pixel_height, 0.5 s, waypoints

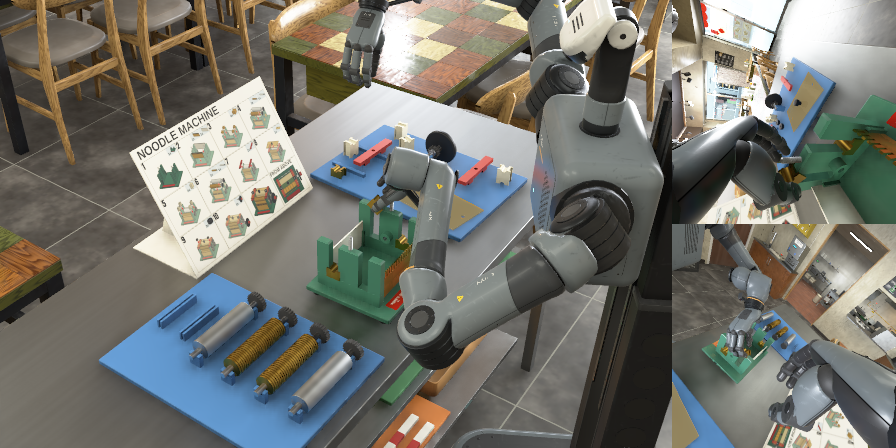R 69 828 1681, 1 100 0, -42 0 -91, 32, tips 16 23 124, 26 71 125, 6 71 125, -15 71 121. L 101 1018 1484, -49 82 31, -54 0 -84, 40, tips 17 -18 124, 26 -74 124, 6 -75 124, -15 -75 121. Base. Camera 1172, 0 59 81, 100 0 0

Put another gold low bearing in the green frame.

R367074345500500500501t500500500i500500500m500500500r500500500 L379203140498501495500t500500500i500501500m500500500r500501500 B500500500
